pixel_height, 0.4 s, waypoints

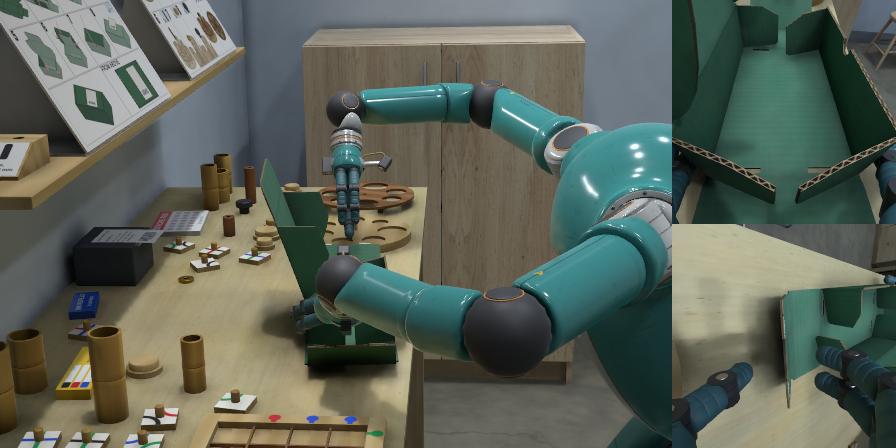R 8 553 1832, 1 77 -64, -1 -64 -77, 49, tips 0 -34 146, 12 33 147, -12 32 147. L 2 601 1478, 3 57 82, 100 1 -4, 126, tips 0 77 144, 12 -80 143, -12 -73 145. Base. Camera 635, -1 29 96, 100 3 0

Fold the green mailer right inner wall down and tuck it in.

R346234065498499500491t500505500i500495500m500495500 L348321034500500500496t500495502i500501501m500505502 B500500500
